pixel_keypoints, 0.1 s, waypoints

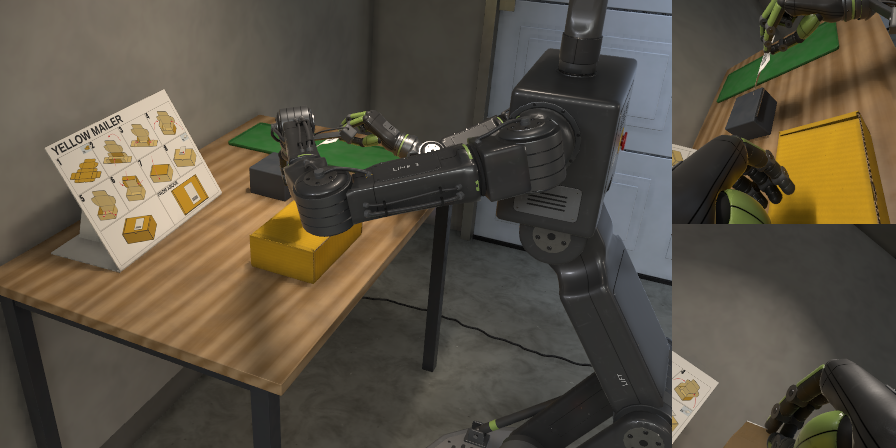R 16 -218 1775, -88 13 46, -31 -89 -34, 0, tips 15 41 123, 24 52 125, 6 51 125, -10 42 56, -22 42 51. L -63 -67 1553, 0 87 49, 2 49 -87, 29, tips 15 -25 124, 21 -69 125, 4 -69 125, -13 -70 122, -28 -72 109. Base. Camera 1655, 1 -88 -48

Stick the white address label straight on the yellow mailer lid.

R549353497506373497503362497t502514495i497492497m499493496r500500500l501499501 L466373503467457504468444500t500498500i500502500m500502500r500503500l500503500 B500500500
